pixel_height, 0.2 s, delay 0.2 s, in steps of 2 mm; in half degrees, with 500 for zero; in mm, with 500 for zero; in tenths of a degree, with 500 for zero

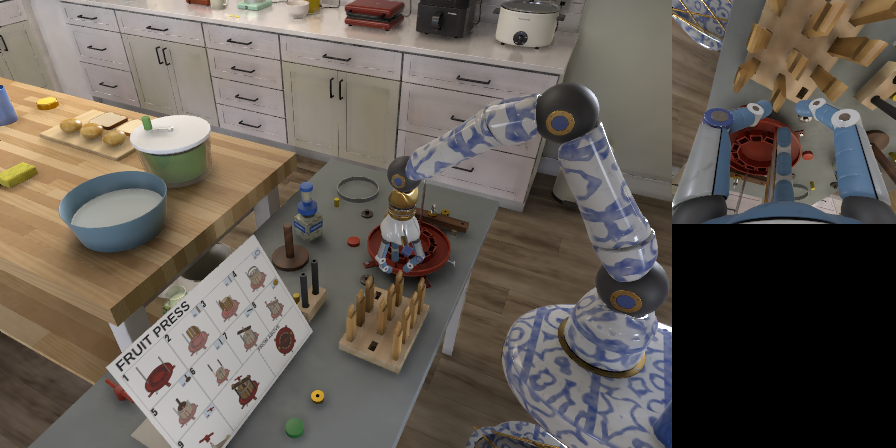R 139 771 848, 0 100 -1, -89 0 46, 32, tips 0 -24 146, 21 12 147, -21 12 146. Base. Camera 1703, -1 61 79, 100 1 0

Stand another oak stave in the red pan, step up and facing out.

R396266462500501500499t500500500i500500500m500500500 B500500500
